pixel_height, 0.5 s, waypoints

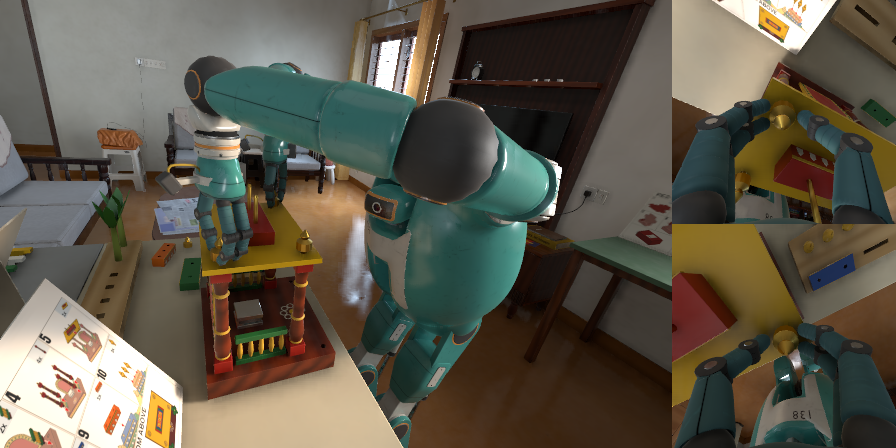R -121 245 707, 0 100 0, 5 0 100, 30, tips 0 -24 145, 12 23 147, -12 24 147. L -155 245 439, 0 100 0, -76 0 65, 30, tips 0 24 145, 12 -23 147, -12 -23 147. Base. Camera 539, 5 38 92, 99 -12 0

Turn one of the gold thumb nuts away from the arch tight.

R273197294500375499499t500500500i500500500m500499500 L218248294500368500501t500500500i500501500m500500500 B500500500
